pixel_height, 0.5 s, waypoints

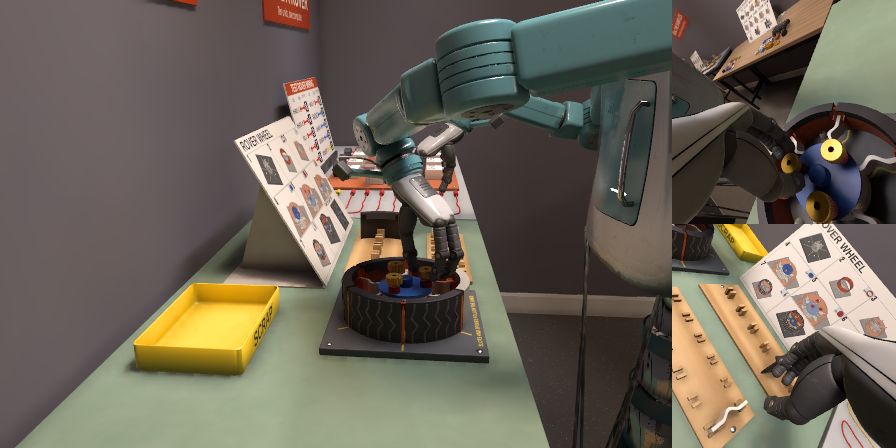R 206 278 1246, 0 100 0, -98 0 -21, 24, tips 15 27 124, 24 66 125, 6 66 125. L 128 307 827, 0 100 0, -69 0 73, 28, tips 15 -25 124, 24 -68 125, 6 -69 126. Base. Camera 387, -1 27 96, 100 2 0

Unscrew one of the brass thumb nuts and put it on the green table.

R433187108500500500501t500500500i500500500m500500500 L425267079499483500489t500497500i500506500m500506499 B499500500
